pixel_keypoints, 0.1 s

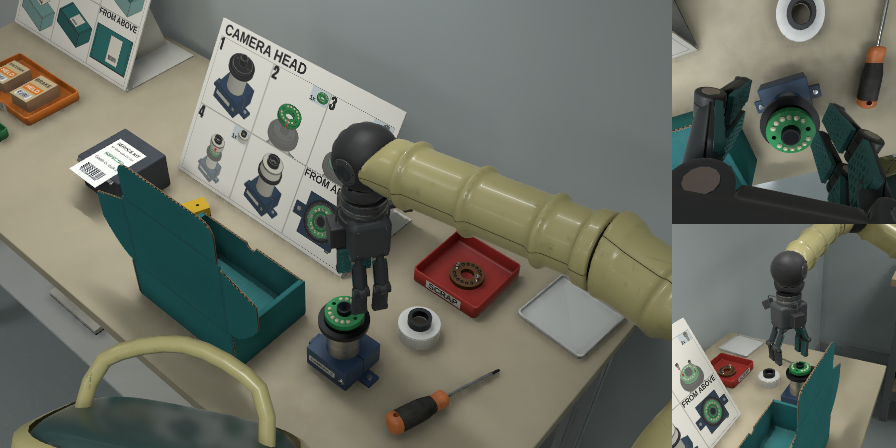R 36 83 1197, 0 72 69, 25 67 -70, 70. Camera 1832, 1 -72 -70

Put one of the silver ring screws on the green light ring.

R552469522538528520559591522
